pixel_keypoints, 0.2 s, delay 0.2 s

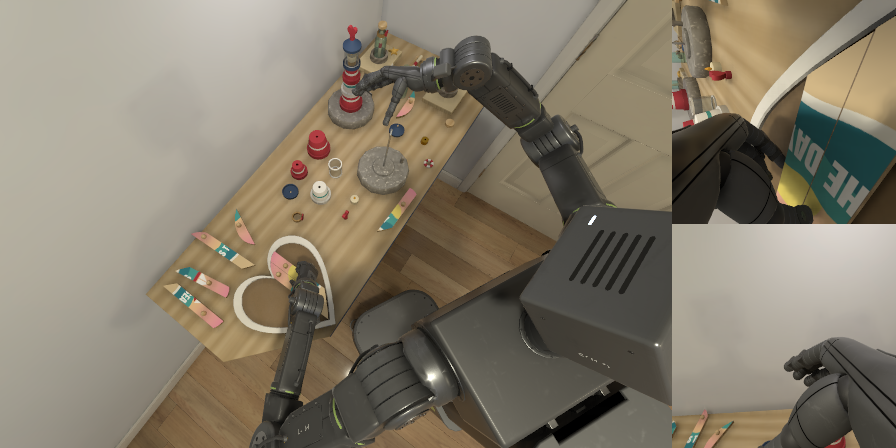R 76 -255 650, -62 65 45, -62 -75 22, 81, tips 13 -10 103, 18 89 104, 3 90 105, -11 90 102, -24 88 86. L -118 160 937, -61 8 79, -57 65 -51, 24, tips 12 -14 104, 12 -65 105, 6 -36 63, -8 -34 55, -18 -33 49. Base. Camera 1792, -3 -35 -94

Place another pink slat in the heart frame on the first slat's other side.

R575248500550346500519299500 L484577499459580502466568497t500500500i500500500m500500500r500500500l500500500 B500500500
